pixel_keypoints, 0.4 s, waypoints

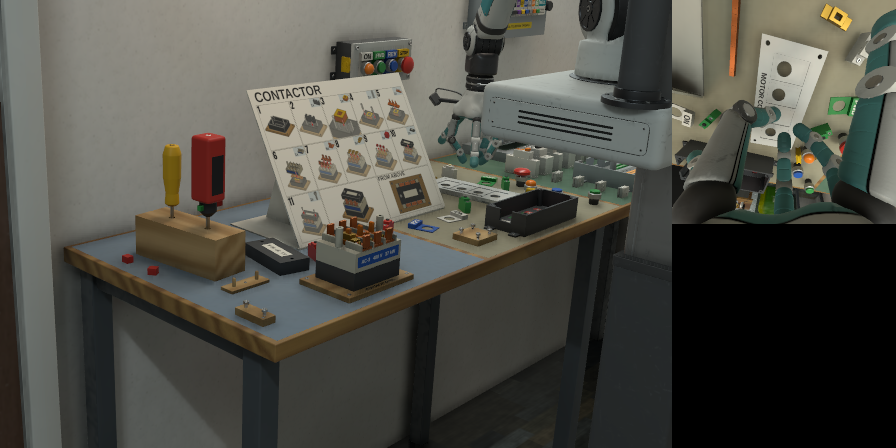R 300 -147 2035, -5 96 29, 98 -1 19, 24, tips 0 -20 146, 113 -37 129, 12 16 146, -11 16 147, -112 -36 130. Base. Camera 548, 4 -95 -30

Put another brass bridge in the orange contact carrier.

R615325534599399541620404528t500500500i501500500m500501500r500500500l497499497 B500500500
